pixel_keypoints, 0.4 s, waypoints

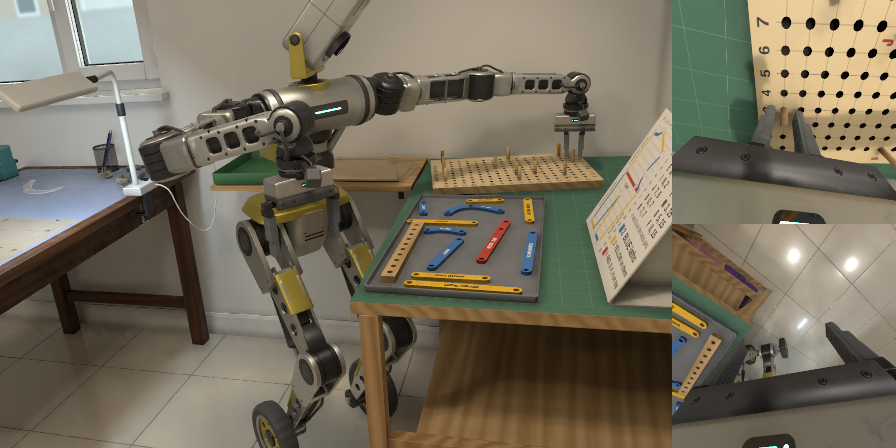R -53 28 1108, 9 94 34, -83 26 -50, 110. L 705 -208 1890, 8 94 34, -95 -3 32, 26. Base. Camera 564, -9 -94 -34

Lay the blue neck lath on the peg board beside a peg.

R461424500 L734320487724381486740381487 B500500500
